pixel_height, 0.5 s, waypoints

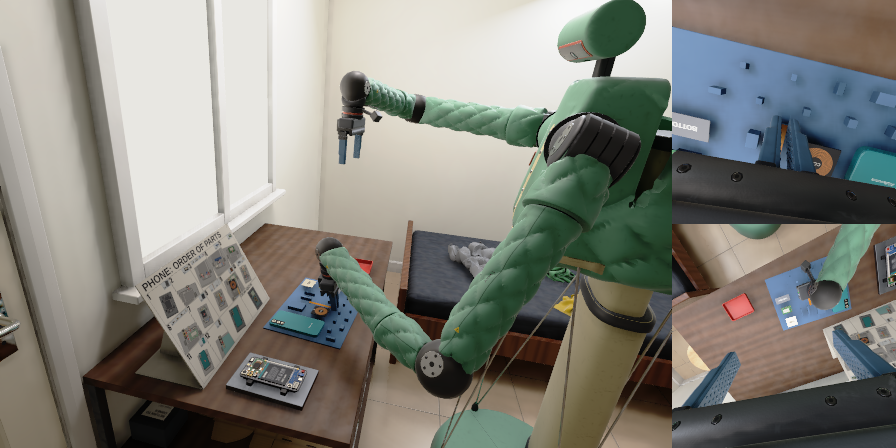R 57 217 1156, 0 100 0, -41 0 -91, 110. L 40 699 1052, 14 99 5, -31 9 -95, 8. Camera 720, 2 36 93, 100 -6 0

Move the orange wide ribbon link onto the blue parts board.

R349156504500500500500 L334305019500500500515
